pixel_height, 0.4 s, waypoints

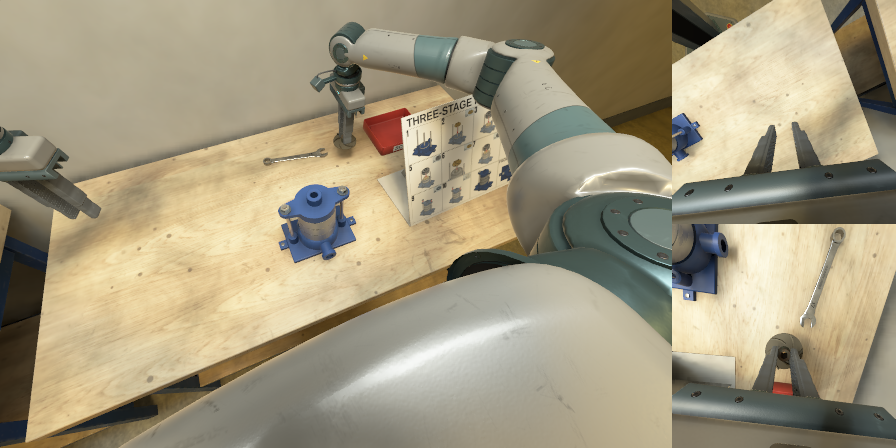R 29 591 651, 0 100 -1, -38 1 93, 22. L -492 450 291, 0 100 0, -100 0 -5, 30. Base. Head -28 60. Camera 687, 0 87 50, 100 0 0

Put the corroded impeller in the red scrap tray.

R391116090501500500478 L081210237 B500500500 E500500
